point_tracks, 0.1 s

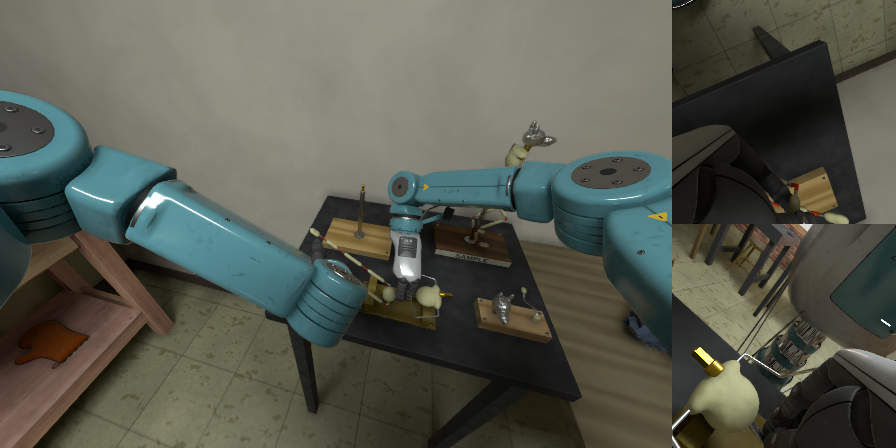R 149 149 548, 4 79 61, -24 60 -76, 0, tips 15 45 124, 21 53 126, 4 52 125. L -26 49 484, -7 -60 80, -12 -79 -60, 1, tips 23 -35 125, 16 -57 125, 7 -45 63. Base. Head -6 40. Camera 1378, 0 -77 -64
0: (411.4, 251.3, 0.475)
1: (403.5, 287.6, 0.556)
2: (403.3, 295.0, 0.541)
3: (0.015, 0.045, 0.124)
4: (0.021, 0.053, 0.126)
5: (0.004, 0.052, 0.125)
10: (323.9, 301.2, 0.388)
11: (320.7, 244.2, 0.477)
12: (322.4, 252.2, 0.490)
13: (0.023, -0.035, 0.125)
14: (0.016, -0.057, 0.125)
15: (0.007, -0.045, 0.063)
base: (0.000, 0.000, 0.000)
head: (-0.105, 0.697)

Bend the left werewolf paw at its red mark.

0: (411.0, 253.6, 0.479)
1: (403.4, 289.4, 0.559)
2: (403.1, 296.8, 0.544)
3: (0.016, 0.050, 0.122)
4: (0.021, 0.048, 0.124)
5: (0.004, 0.051, 0.125)
10: (323.3, 301.1, 0.388)
11: (319.5, 244.9, 0.478)
12: (322.8, 252.4, 0.491)
13: (0.015, -0.033, 0.124)
14: (0.015, -0.060, 0.125)
15: (0.007, -0.044, 0.071)
head: (-0.102, 0.696)
